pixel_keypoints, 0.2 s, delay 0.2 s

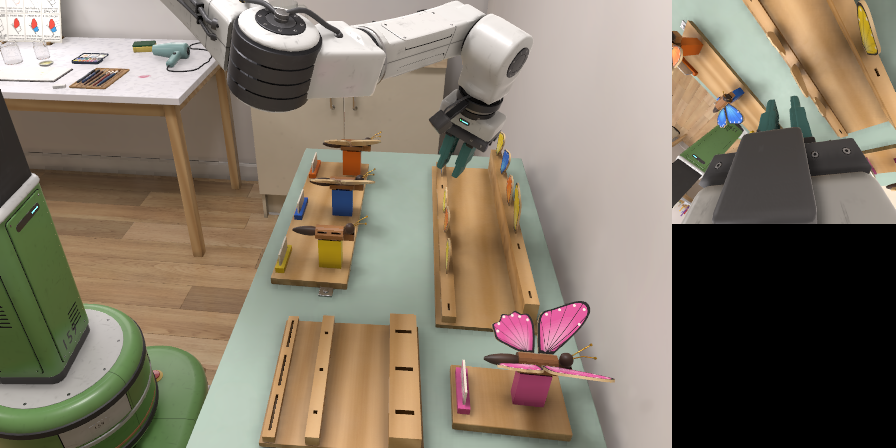R 199 -103 960, -14 64 76, 78 54 -31, 20. Base. Camera 638, -2 -83 -56

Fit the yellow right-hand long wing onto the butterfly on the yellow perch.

R669317509638407492661416495 B500500500
